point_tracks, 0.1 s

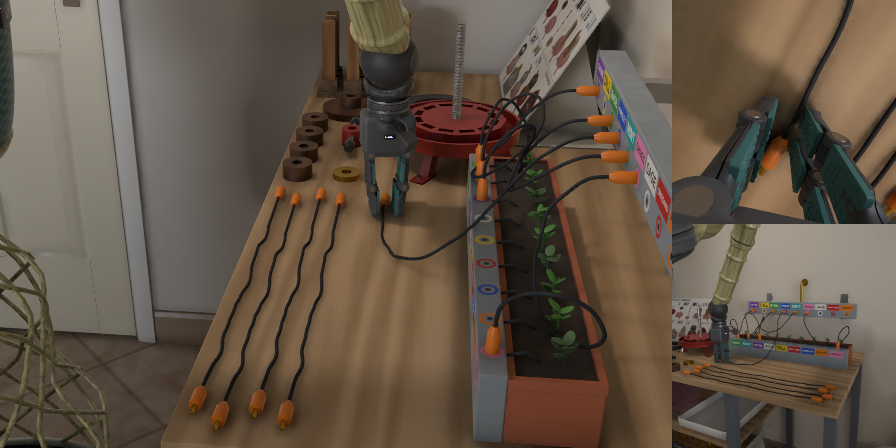R 79 -38 1466, 0 90 44, -100 4 -7, 24. Base. Camera 642, 0 -89 -45
0: (386.5, 128.0, 1.414)
1: (398.6, 198.7, 1.468)
2: (371.0, 199.7, 1.465)
base: (0.000, 0.000, 0.000)

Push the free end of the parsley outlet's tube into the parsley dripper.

0: (385.6, 127.4, 1.416)
1: (397.8, 198.7, 1.468)
2: (370.0, 198.3, 1.470)
